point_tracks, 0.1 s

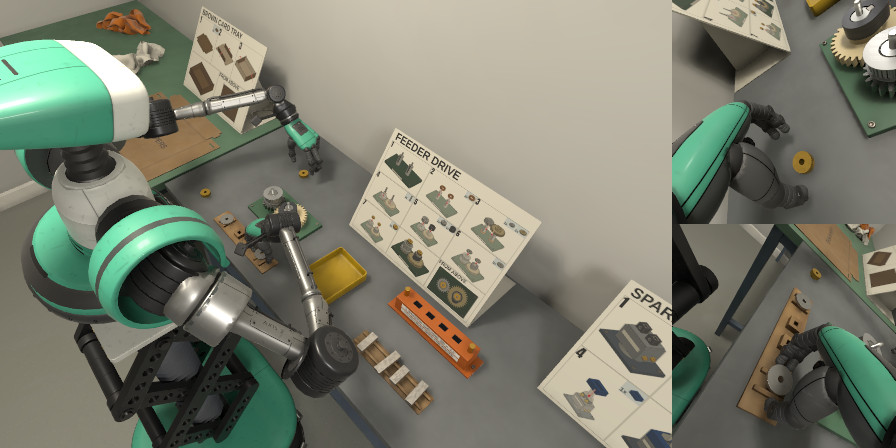R -194 76 1160, 1 66 75, -64 -57 51, 41, tips 15 18 124, 24 74 126, 6 74 125, -10 40 66, -21 39 60. L -99 -183 1354, 2 67 75, -77 -47 44, 68, tips 15 -5 124, 24 -88 126, 6 -88 126, -10 -40 66, -22 -39 59. Base. Camera 938, 0 -67 -75
0: (254.6, 221.6, 1.070)
1: (267.7, 259.1, 1.145)
2: (254.6, 244.9, 1.176)
3: (0.015, 0.018, 0.124)
4: (0.024, 0.074, 0.126)
5: (0.006, 0.074, 0.125)
6: (-0.010, 0.040, 0.066)
7: (-0.021, 0.039, 0.060)
10: (299.8, 130.9, 1.264)
11: (292.3, 157.4, 1.373)
12: (313.5, 169.1, 1.334)
13: (0.015, -0.005, 0.124)
14: (0.024, -0.088, 0.126)
15: (0.006, -0.088, 0.126)
16: (-0.010, -0.040, 0.066)
17: (-0.022, -0.039, 0.059)
base: (0.000, 0.000, 0.000)

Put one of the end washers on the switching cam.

0: (256.0, 222.7, 1.068)
1: (268.2, 259.2, 1.145)
2: (256.8, 246.9, 1.172)
3: (0.015, 0.021, 0.124)
4: (0.024, 0.069, 0.126)
5: (0.006, 0.069, 0.125)
16: (-0.010, -0.040, 0.065)
17: (-0.021, -0.039, 0.059)
